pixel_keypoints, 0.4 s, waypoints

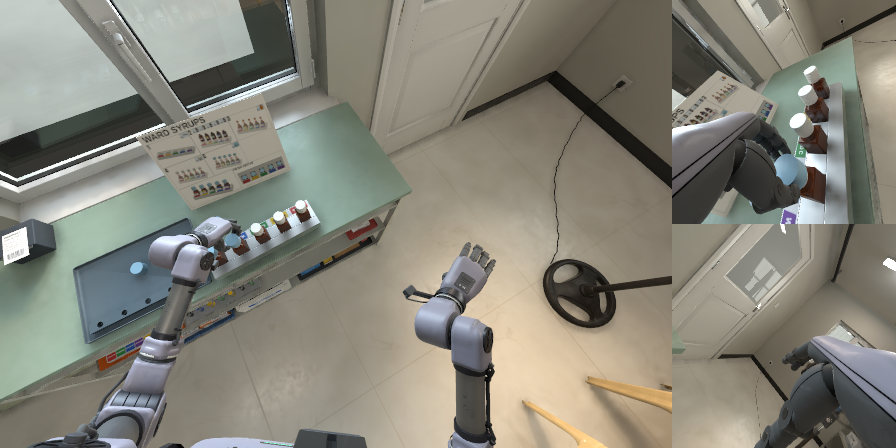R 325 111 677, 42 0 91, 49 -84 -23, 96, tips 15 -12 123, 26 105 124, 5 106 125, -16 106 122, -40 102 103. L -333 51 816, 0 35 94, -37 87 -32, 36, tips 14 -21 124, 23 -72 125, 5 -72 125, -12 -43 56, -28 -40 51. Base. Camera 916, 0 -36 -93

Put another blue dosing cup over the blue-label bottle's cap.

R622573500t500500500i500500500r500500500 L379503498390536496401509500t500503500i500498500m500498500r500500500l500500500 B500500500
